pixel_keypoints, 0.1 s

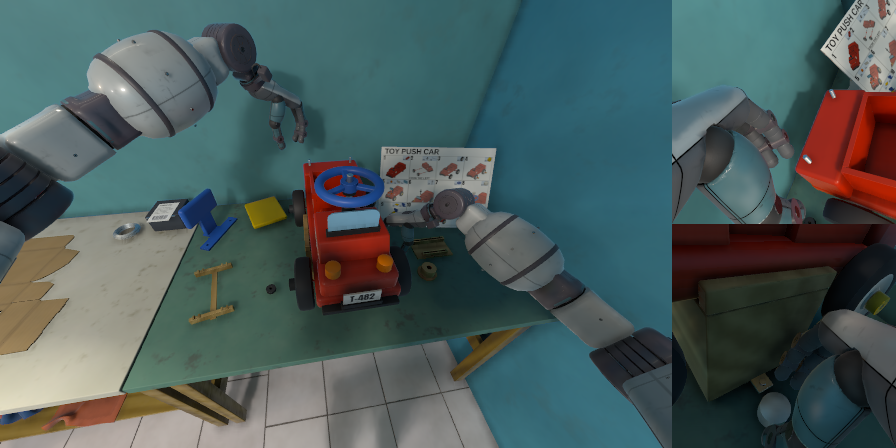R 187 80 771, -17 84 51, -69 -48 55, 53, tips 21 21 153, 34 95 154, 10 95 154. L -139 -257 680, 0 76 65, -58 53 -61, 48, tips 21 -24 153, 34 -92 155, 9 -92 155. Base. Head -9 41. Camera 1415, 0 -75 -66

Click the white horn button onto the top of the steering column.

R562497516561550511541530518t500500500i500500500m500500500 L447306499444379495462367503t501500500i500499500m500500500 B500500500 E499500
